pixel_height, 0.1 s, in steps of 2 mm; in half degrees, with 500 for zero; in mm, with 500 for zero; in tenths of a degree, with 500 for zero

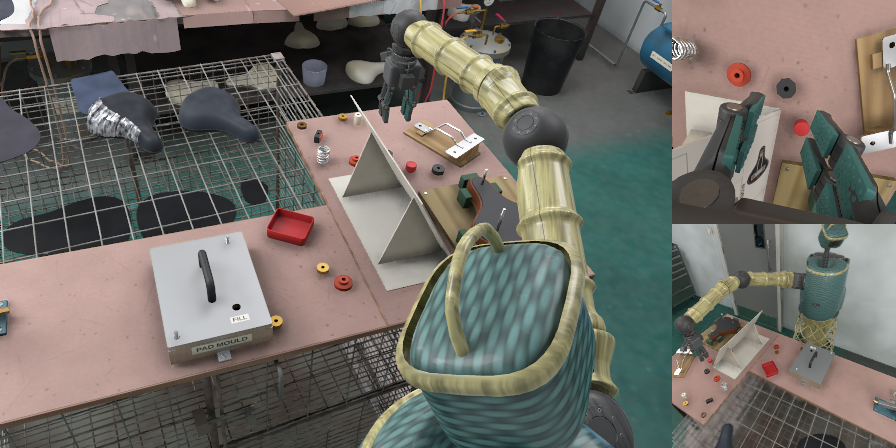R 219 873 1347, 0 100 -1, 97 1 24, 49. Base. Camera 1906, 5 69 72, 100 -7 0

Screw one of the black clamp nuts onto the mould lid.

R392123492501501500500
